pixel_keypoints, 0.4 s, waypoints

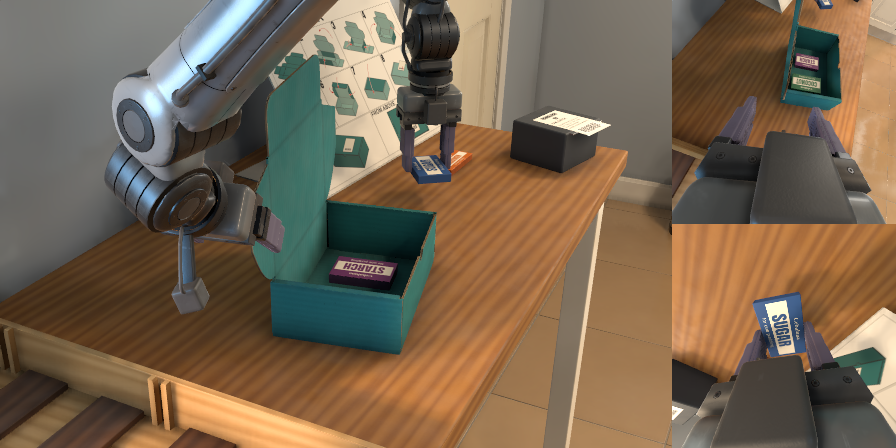R 148 -103 1468, 0 90 43, -98 8 -17, 54. L -105 9 943, 20 22 95, 97 11 -23, 76. Base. Camera 1457, 0 -90 -43

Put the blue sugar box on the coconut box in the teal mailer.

R584272439602387432559381451 L360470499443519499358503499 B500500500
